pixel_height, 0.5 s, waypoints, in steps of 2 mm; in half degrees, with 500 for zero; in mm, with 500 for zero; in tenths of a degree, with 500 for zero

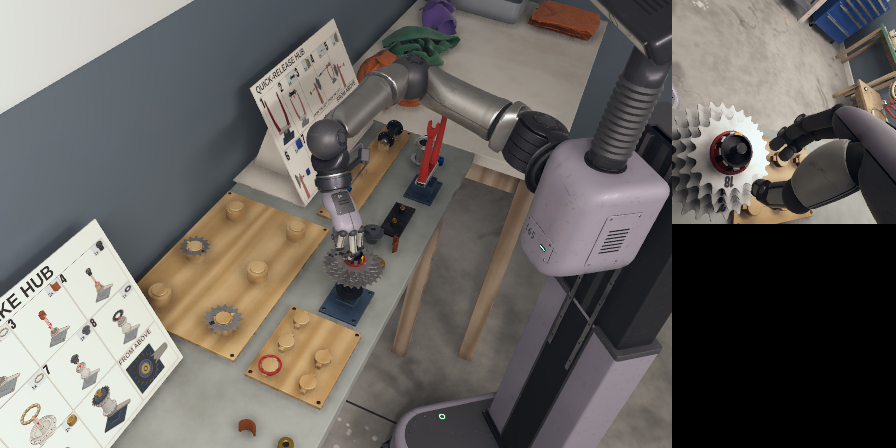R 99 832 896, -3 100 6, 46 7 -89, 28, tips 12 19 105, 20 60 105, 5 60 105, -9 34 55. Base. Camera 1816, 7 66 75, 99 -10 0

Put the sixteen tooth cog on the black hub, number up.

R311256488519459516486t500505500i500497500m500496500r501500500 B500500500
